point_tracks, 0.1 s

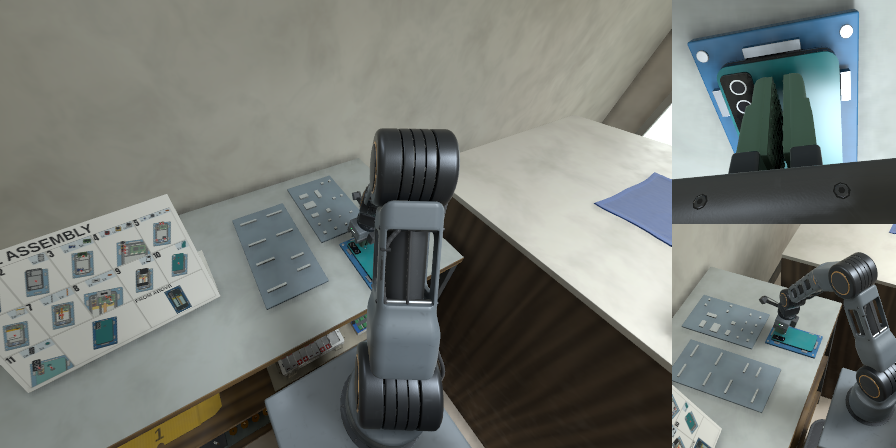R 81 48 843, -10 54 84, 88 -35 33, 5. Base. Head -29 47. Camera 691, 0 -68 -73
0: (369.5, 216.9, 0.742)
1: (357.9, 240.0, 0.839)
2: (364.8, 237.1, 0.847)
base: (0.000, 0.000, 0.000)
head: (-0.506, 0.820)

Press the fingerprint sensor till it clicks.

0: (369.5, 216.9, 0.742)
1: (358.6, 239.8, 0.839)
2: (364.1, 237.4, 0.846)
